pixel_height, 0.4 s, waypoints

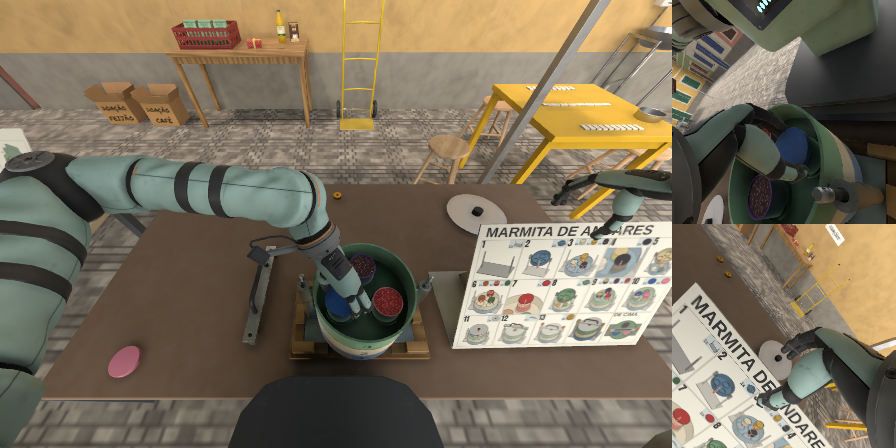R 415 290 254, -1 100 -1, -17 0 99, 64, tips 13 1 104, 18 78 105, 4 77 105. L 8 389 147, 1 100 -1, -77 1 64, 53, tips 13 -6 104, 18 -71 105, 3 -72 105. Base. Head 0 43. Camera 576, 0 77 63, 100 0 0

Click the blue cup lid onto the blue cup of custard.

R577215286500500500499t500500500m500500500 L340300180500500500485t501487500i499509499m500504500
